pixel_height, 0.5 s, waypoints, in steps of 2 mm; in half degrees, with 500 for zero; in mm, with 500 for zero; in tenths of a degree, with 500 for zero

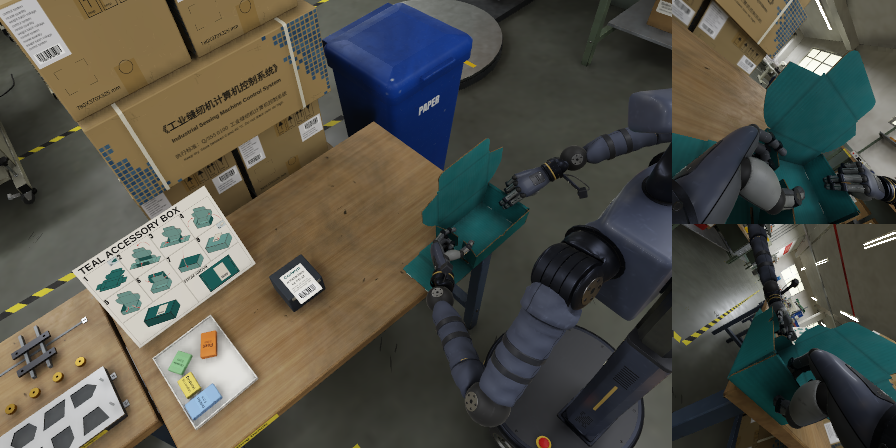R 369 1199 943, -55 82 13, -73 -40 -55, 14, tips 15 37 123, 24 65 125, 9 66 127, -10 42 58, -22 41 53. L 202 1175 808, 77 13 62, 62 0 -78, 33, tips 20 -14 125, 17 -80 126, 7 -44 73, -9 -40 65, -21 -40 58. Base. Camera 2047, -11 79 60, 99 14 0

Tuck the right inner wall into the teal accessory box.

R507202424510501485505t500498500i500503500m499503500r500500501l500499501 L459238433499500500503t495502500i498498500m500500499r500500500l501500499 B500500500
